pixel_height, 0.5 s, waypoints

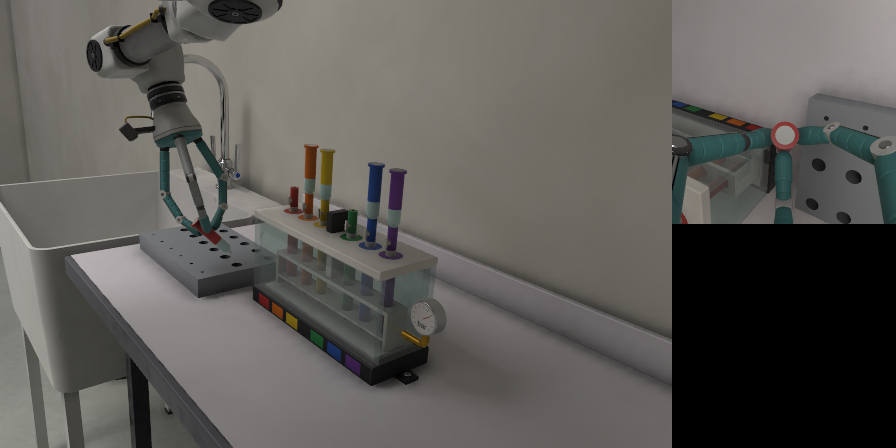R -196 292 872, 35 89 -30, -17 37 91, 15, tips 0 -14 199, 13 8 199, -10 6 198. Base. Camera 411, 2 30 95, 100 -5 0

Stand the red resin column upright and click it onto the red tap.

R220206132468460550485t500503499i495495498m501500500 B500500500
